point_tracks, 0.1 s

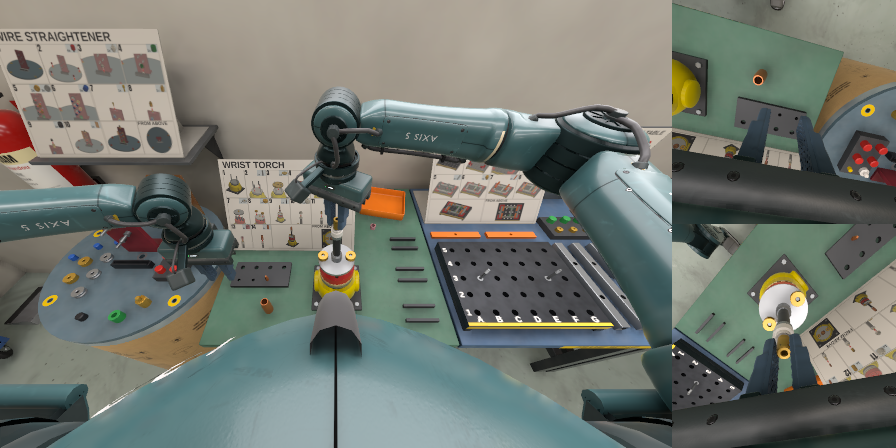R 1 -6 459, 0 65 76, -87 -38 32, 14. L -242 106 474, 0 66 75, -100 1 -1, 30. Base. Head 0 49. Camera 644, 0 -66 -75
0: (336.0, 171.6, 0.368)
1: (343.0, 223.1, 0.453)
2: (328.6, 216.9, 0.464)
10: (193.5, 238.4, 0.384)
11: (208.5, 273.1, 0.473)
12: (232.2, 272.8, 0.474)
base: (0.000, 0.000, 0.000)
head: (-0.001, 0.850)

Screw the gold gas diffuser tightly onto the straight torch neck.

0: (336.9, 171.5, 0.368)
1: (339.0, 222.9, 0.454)
2: (333.5, 216.8, 0.464)
10: (193.7, 238.1, 0.384)
11: (208.6, 272.9, 0.473)
12: (232.3, 272.6, 0.474)
head: (-0.002, 0.849)
